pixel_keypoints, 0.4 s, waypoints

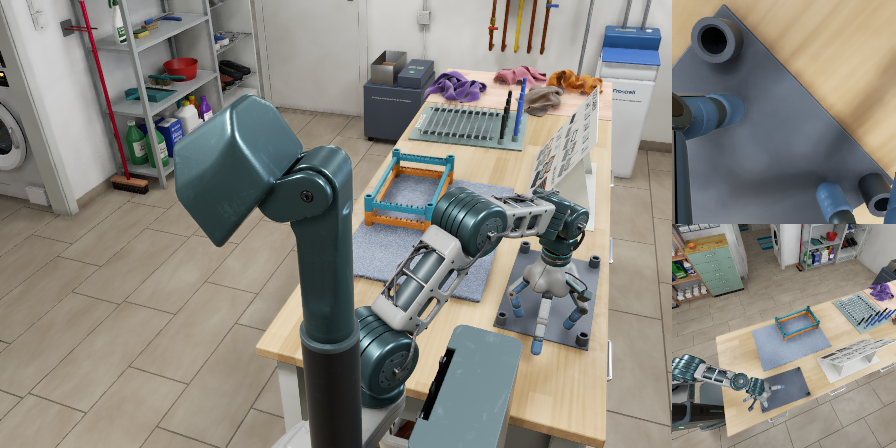R 458 204 1306, 4 83 55, -91 -19 36, 84, tips 0 -51 158, 124 0 138, 0 51 158, -124 0 138. Base. Camera 1812, -4 -84 -55

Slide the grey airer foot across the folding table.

R713584487731657486679639488t500499500i500500500m500500500r500500500 B500500500
